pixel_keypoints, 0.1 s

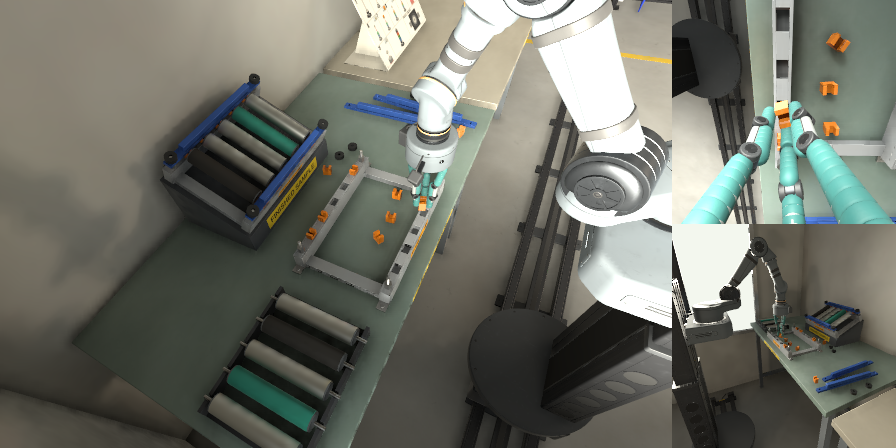R 209 -60 875, 10 59 80, -96 27 -8, 19. Base. Camera 799, -10 -59 -80

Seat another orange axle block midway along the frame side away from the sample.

R585435493586485492574488496
